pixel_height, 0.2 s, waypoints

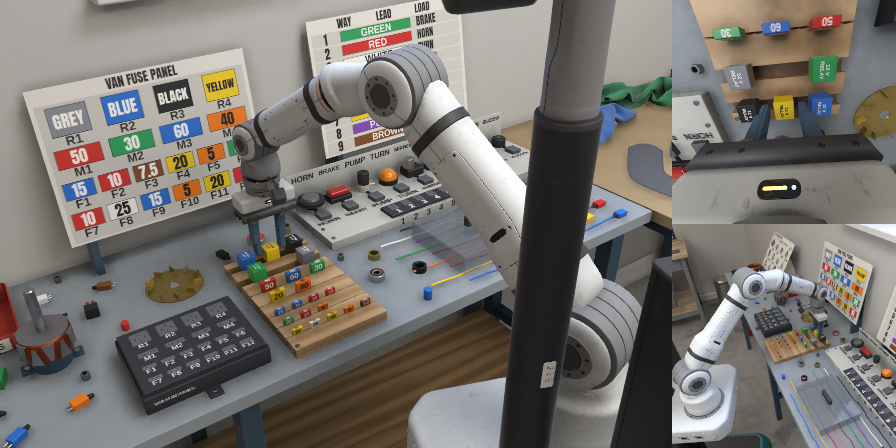R -166 675 1088, 0 100 -1, -86 0 -52, 40. Camera 725, -3 50 86, 100 5 0

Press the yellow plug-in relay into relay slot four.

R269248039500500500500
